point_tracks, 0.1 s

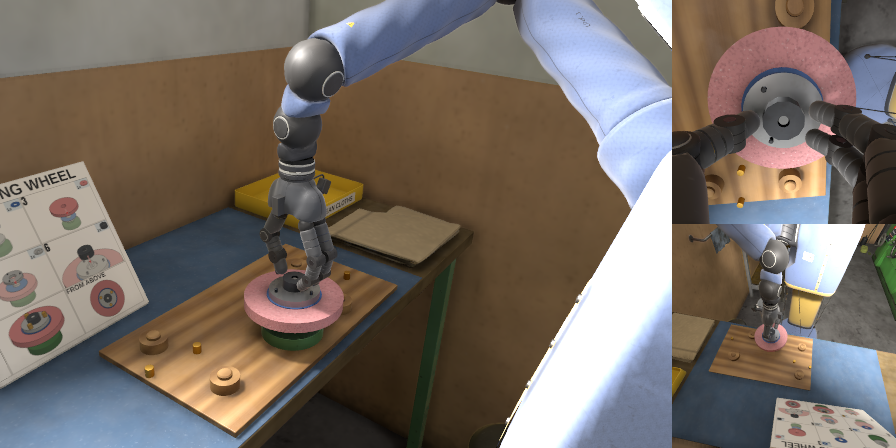R -72 83 979, -4 91 41, 76 29 -58, 46, tips 0 -35 176, 15 33 178, -15 33 178. Base. Camera 632, 7 -91 -42
0: (295.2, 207.2, 0.930)
1: (281.1, 263.4, 0.998)
2: (307.8, 276.1, 0.960)
3: (0.000, -0.035, 0.176)
4: (0.015, 0.033, 0.178)
5: (-0.015, 0.033, 0.178)
base: (0.000, 0.000, 0.000)

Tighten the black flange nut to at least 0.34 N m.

0: (294.8, 207.1, 0.929)
1: (276.8, 266.3, 0.986)
2: (311.6, 272.7, 0.970)
